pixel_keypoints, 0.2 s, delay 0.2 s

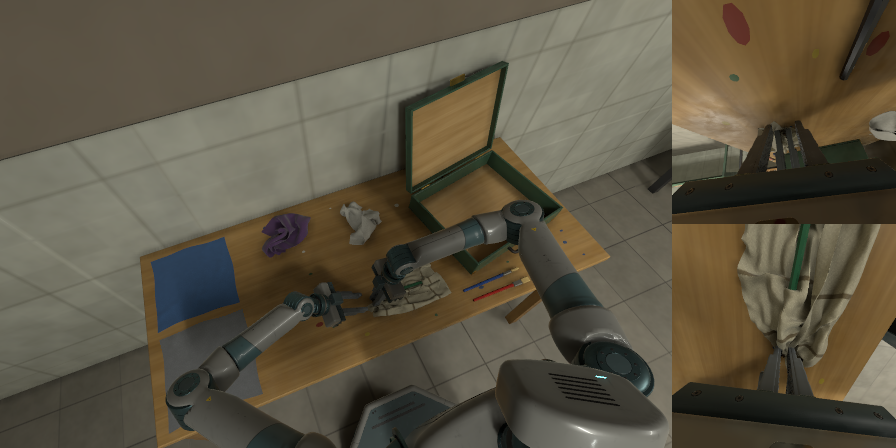R 132 255 1198, -20 60 77, 36 78 -51, 12. L 81 263 1184, 72 11 68, -34 -80 49, 41. Base. Camera 1168, -4 -54 -84

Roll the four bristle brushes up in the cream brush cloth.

R549586501537607498540615502 L497618500 B500500500
